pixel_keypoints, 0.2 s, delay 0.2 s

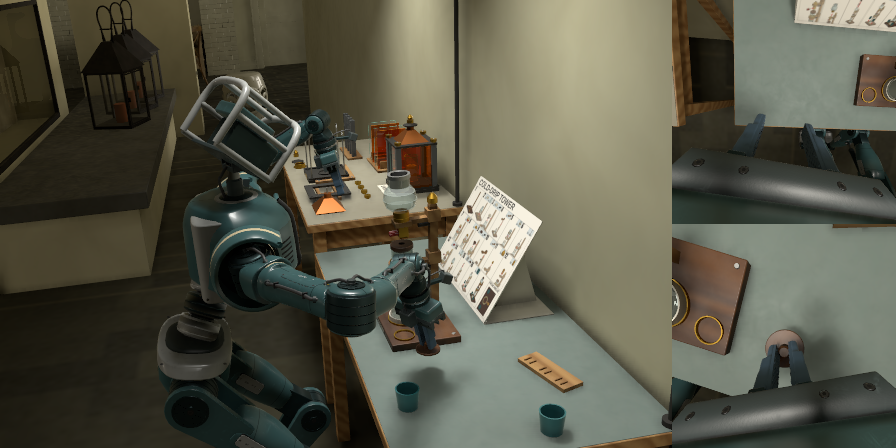R 207 266 1589, 27 83 49, 64 23 -74, 14. L 12 -109 2091, 31 89 34, 0 35 -93, 52. Base. Camera 897, -7 -93 -35

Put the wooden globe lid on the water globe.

R566547503574610500581614506 L490389500
